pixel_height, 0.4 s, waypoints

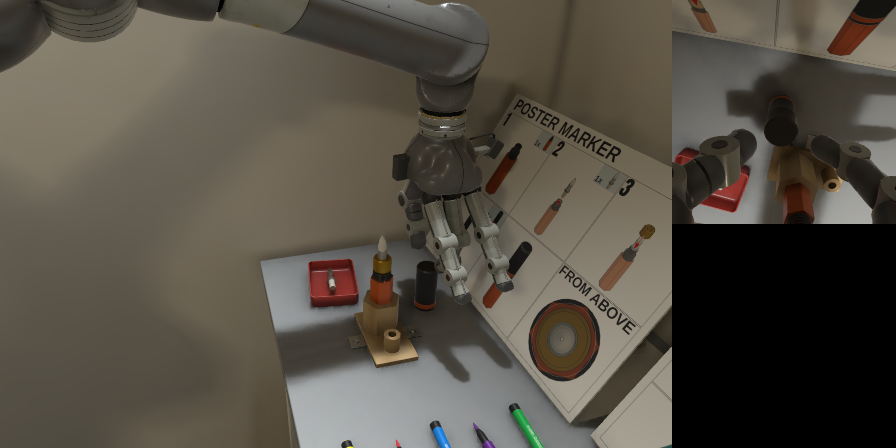R 129 413 648, -1 100 0, 38 0 -92, 43, tips 0 -34 175, 30 125 157, 0 32 178, -30 123 159. Camera 519, -1 50 87, 100 2 0

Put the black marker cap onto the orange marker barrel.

R427274057500501500499t500500500i500500500m500500500r500503498
